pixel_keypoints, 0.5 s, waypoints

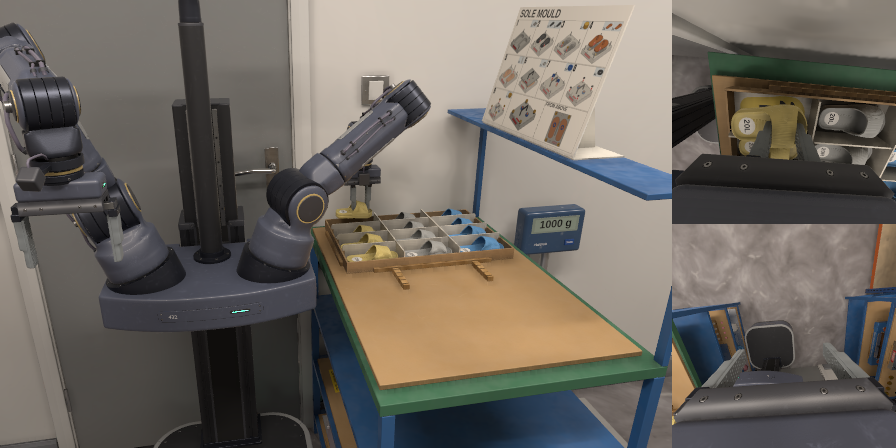R -388 47 808, 0 93 36, -98 7 -17, 110. L 74 -56 1647, 0 93 37, 98 -8 18, 31. Base. Camera 642, 0 -93 -36

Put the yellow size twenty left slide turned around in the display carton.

L524434509530489508517491510 B500500500
